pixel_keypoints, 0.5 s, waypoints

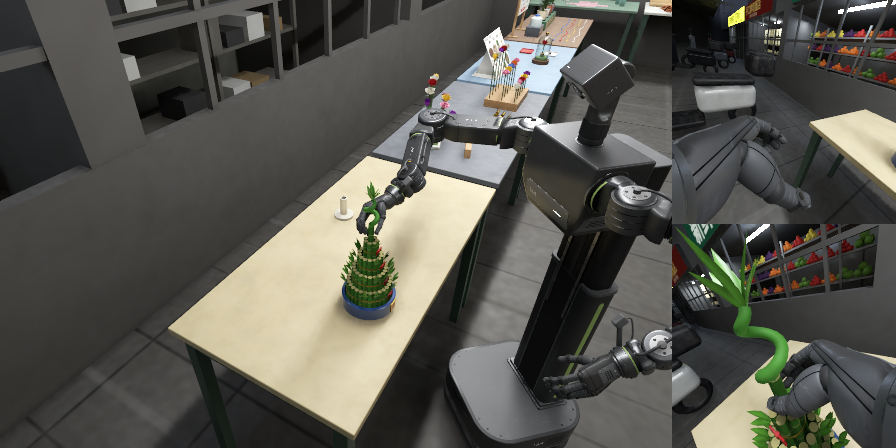R 97 17 1221, -16 94 -31, -98 -11 18, 19, tips 12 21 105, 18 53 106, 3 54 106, -10 68 102, -23 71 92. L 489 325 958, -56 21 80, 68 -44 59, 66, tips 12 0 105, 18 -78 105, 4 -79 105, -11 -79 102, -24 -80 90. Base. Camera 1022, -1 -81 -59

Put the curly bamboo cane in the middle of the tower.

R539450500546509497520505503t501484499i500521499m501519499r500518500l500515495 L775722500725698500710735500t500500500i501500500m500500500r500500500l500500500 B500500500
